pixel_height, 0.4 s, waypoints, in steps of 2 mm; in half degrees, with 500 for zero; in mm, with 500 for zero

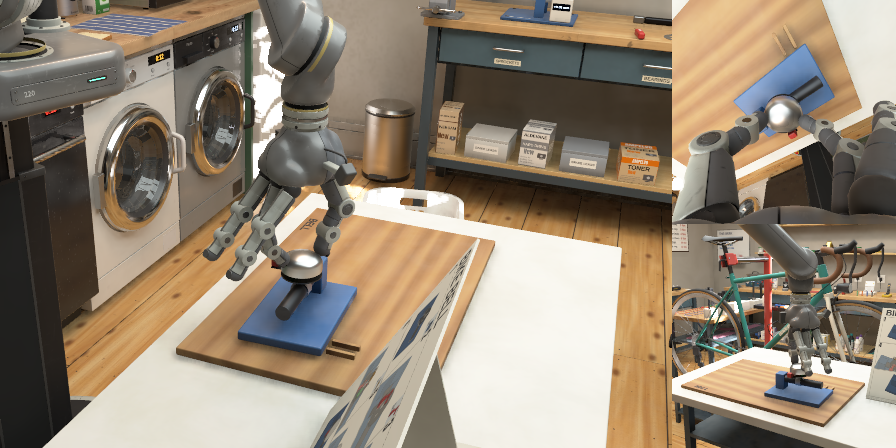R -27 493 998, 0 100 0, -83 0 -56, 42, tips 0 -34 176, 30 117 163, 0 31 178, -30 120 161. Camera 1478, 2 42 91, 100 -4 0

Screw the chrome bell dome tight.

R300247492500606500484t500505499i500500500m500494499r500500500
